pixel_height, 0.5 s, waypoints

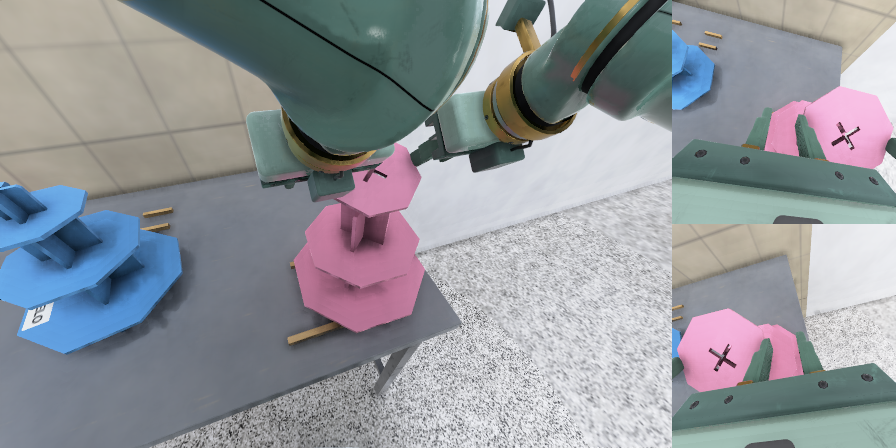R 136 175 306, -20 74 64, 95 1 30, 34. L -37 172 251, -25 74 62, 94 3 34, 34. Base. Head 0 46. Camera 464, 0 72 70, 100 0 0

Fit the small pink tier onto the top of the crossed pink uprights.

R426155288499498502502 L308174291501501497502 B500500500
